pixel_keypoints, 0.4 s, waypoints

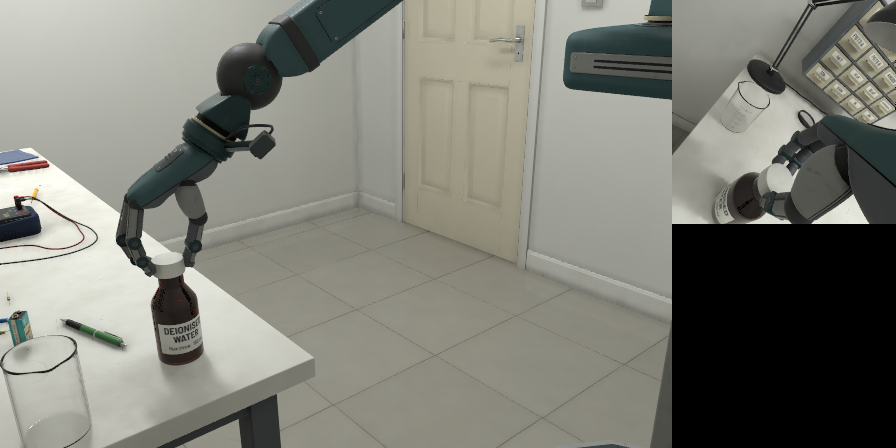R -200 42 737, 1 94 33, -94 12 -33, 29, tips 15 25 124, 24 69 125, 5 68 125. Camera 417, -4 -94 -34

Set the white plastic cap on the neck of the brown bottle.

R323414504348557500319562507t503535486i497481494m500482493
